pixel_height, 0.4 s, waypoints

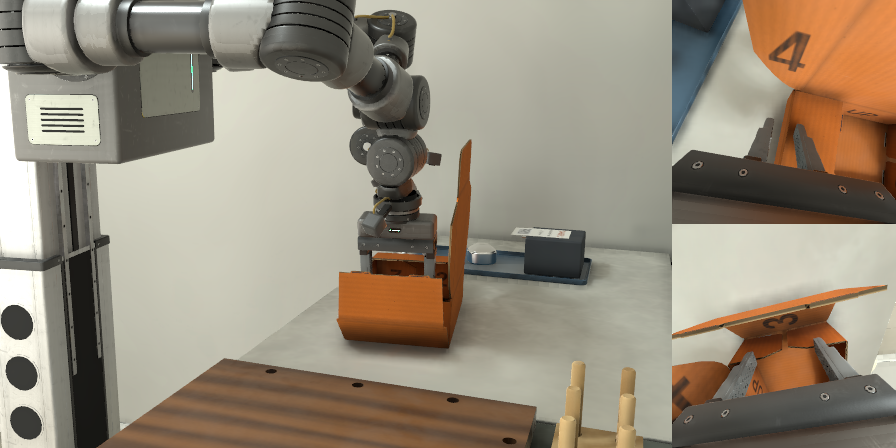R 93 328 1084, 3 99 10, -97 1 24, 80. L 166 311 1325, 48 87 -11, -24 1 -97, 29. Base. Camera 410, 0 20 98, 100 0 0

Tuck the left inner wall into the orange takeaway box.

R397296075500500501501 L426264064500500500501 B500500500
